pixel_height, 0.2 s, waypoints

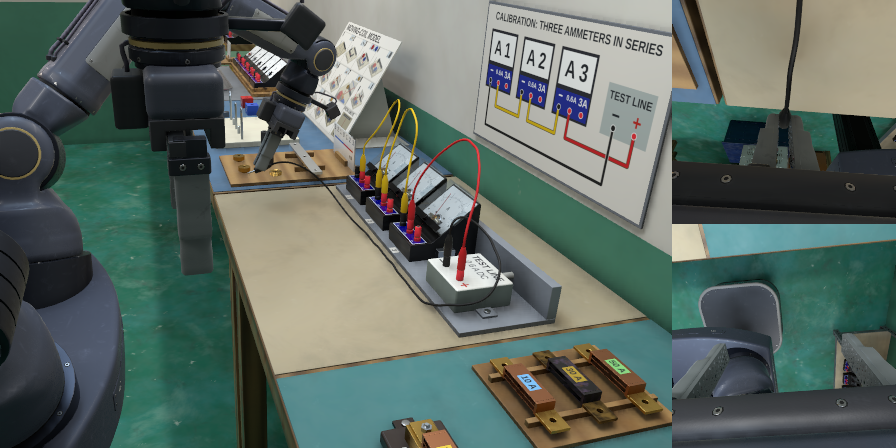R -106 196 441, 0 100 0, 28 0 -96, 110. L -130 385 1151, -42 90 -12, 28 0 -96, 10. Base. Camera 479, 1 40 91, 100 -3 0

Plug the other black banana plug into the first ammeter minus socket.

R189220283 L276150113507500474490 B500500500
